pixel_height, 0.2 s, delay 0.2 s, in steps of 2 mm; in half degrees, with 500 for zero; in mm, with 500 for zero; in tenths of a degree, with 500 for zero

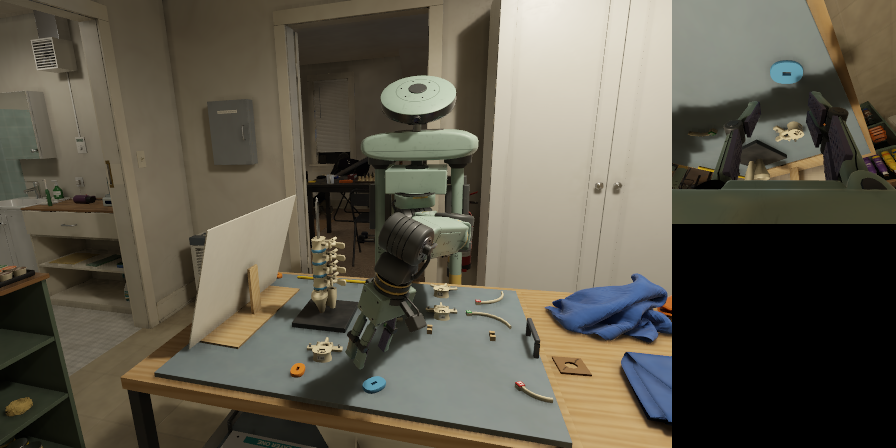R 50 411 658, -23 95 23, -80 -5 -59, 60. Base. Camera 1355, -1 24 97, 100 4 0

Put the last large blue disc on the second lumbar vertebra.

R372362463497505499500
